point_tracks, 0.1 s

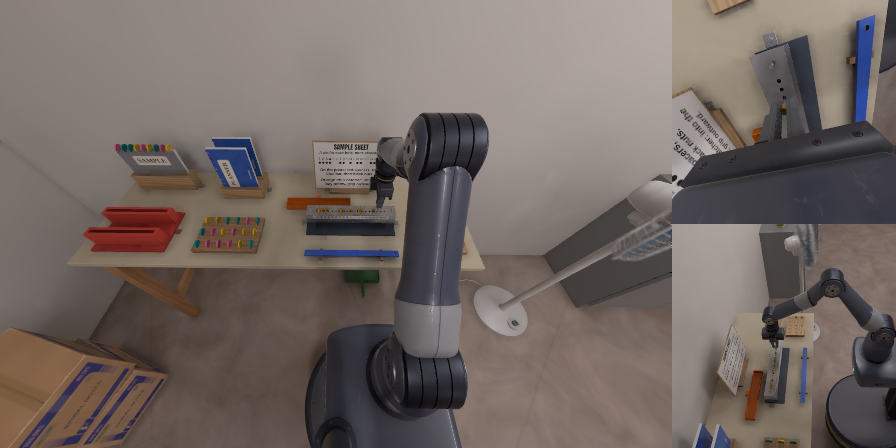R 160 -77 826, 0 62 78, -1 78 -62, 10. Base. Head 0 52. Camera 723, 0 -61 -79
0: (383.9, 176.7, 0.732)
1: (377.9, 199.3, 0.836)
2: (378.8, 205.2, 0.817)
base: (0.000, 0.000, 0.000)
head: (-0.001, 0.907)

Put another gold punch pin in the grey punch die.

0: (383.6, 178.1, 0.737)
1: (377.8, 201.2, 0.838)
2: (378.4, 205.2, 0.825)
head: (-0.003, 0.907)
